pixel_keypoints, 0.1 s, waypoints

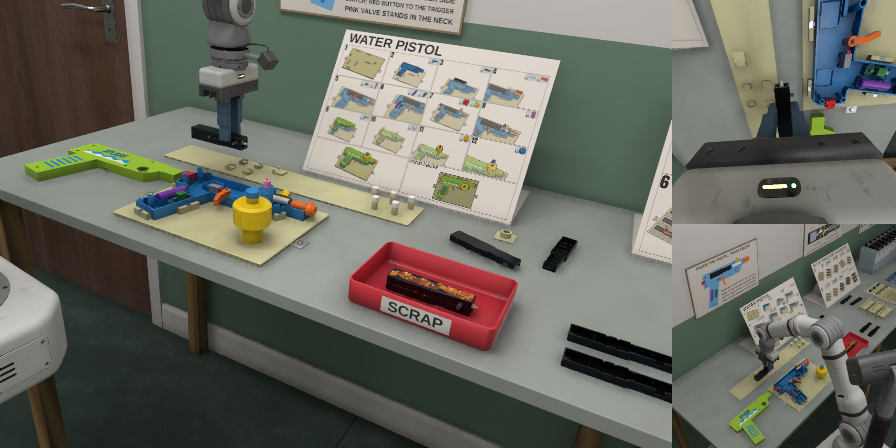R -196 -169 1018, -8 89 44, -47 36 -81, 19. Base. Camera 397, 8 -89 -44

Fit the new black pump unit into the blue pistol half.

R401272455404372450397376464 B500500500
